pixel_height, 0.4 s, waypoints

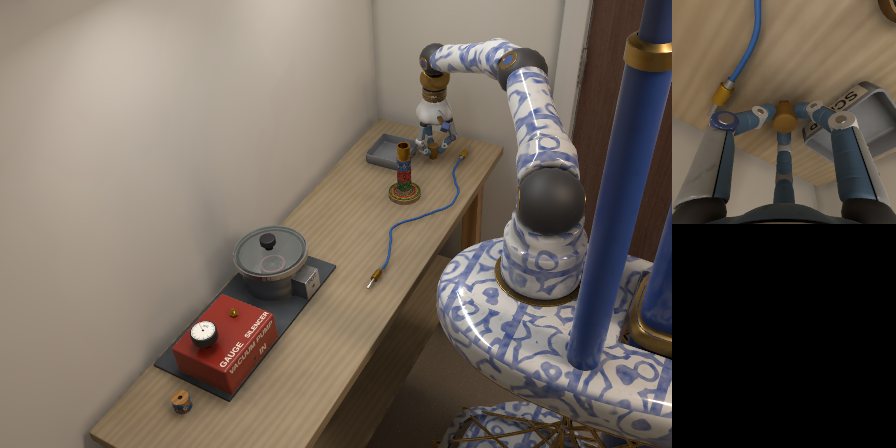R 166 1033 1505, -1 100 0, -95 -1 32, 24, tips 0 -19 147, 18 11 147, -16 10 147. Base. Camera 1066, -6 64 76, 100 9 0

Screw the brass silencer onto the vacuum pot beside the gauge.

R430139061500501501484t500513494i484490492m514492492 B500500500
